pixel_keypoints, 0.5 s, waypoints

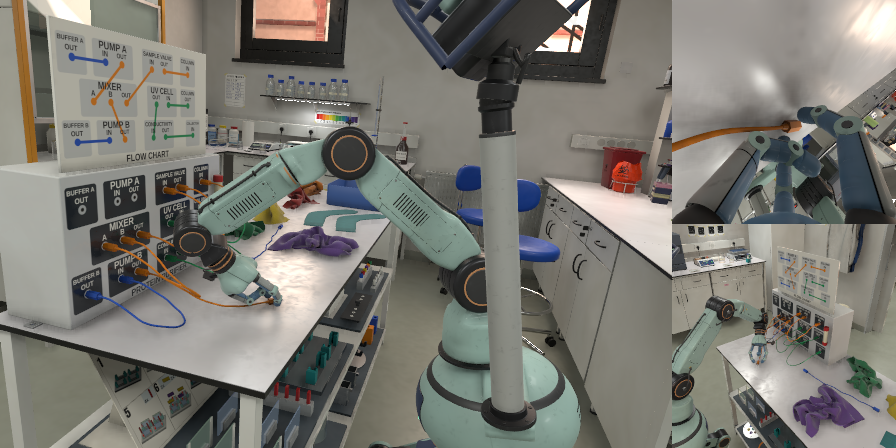R -161 181 1022, 50 65 57, 65 -72 24, 38, tips 0 28 102, 23 13 147, -23 13 147. Base. Camera 455, 8 -96 -25

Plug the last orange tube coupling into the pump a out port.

R398570500425623503436606498t500500500i482490493m518490494 B500500500
